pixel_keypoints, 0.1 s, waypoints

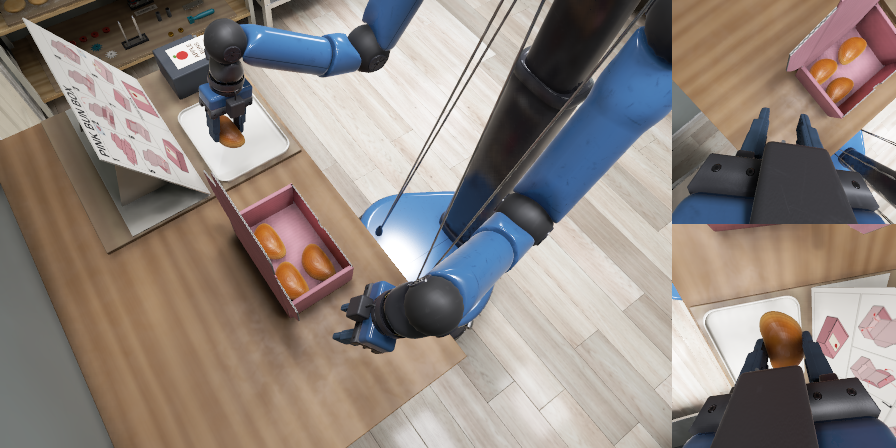R -237 -204 1022, -18 54 82, -78 43 -45, 48. L 19 167 790, -47 28 84, 28 -85 44, 40. Base. Camera 1866, 2 -45 -89

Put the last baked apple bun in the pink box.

R412332469423384473398401476 L550635500 B500500500
